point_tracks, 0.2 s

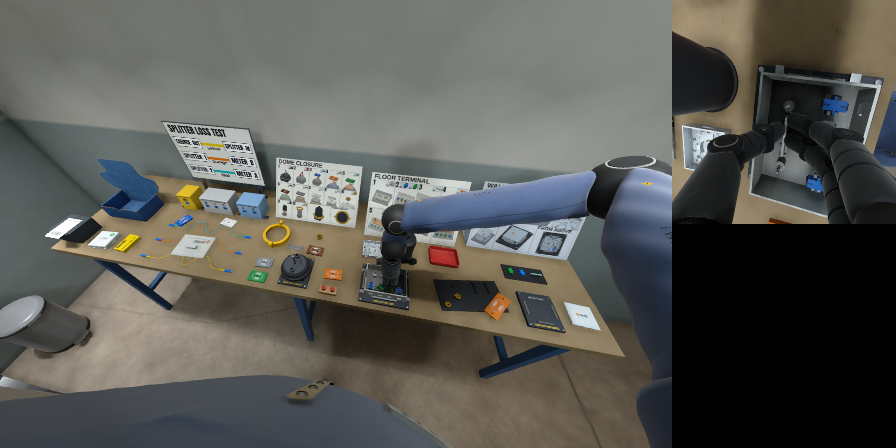R 212 207 902, 14 53 84, -11 85 -52, 0, tips 0 -10 177, 15 13 178, -15 11 178. Base. Camera 850, 0 -67 -74
0: (389.6, 263.1, 0.801)
1: (387.7, 272.0, 0.907)
2: (387.7, 276.8, 0.896)
3: (0.000, -0.010, 0.177)
4: (0.015, 0.013, 0.178)
5: (-0.015, 0.011, 0.178)
base: (0.000, 0.000, 0.000)

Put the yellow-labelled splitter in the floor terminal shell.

0: (389.6, 263.1, 0.802)
1: (387.7, 271.7, 0.908)
2: (387.8, 277.2, 0.896)
3: (0.000, -0.012, 0.177)
4: (0.015, 0.015, 0.178)
5: (-0.015, 0.013, 0.178)
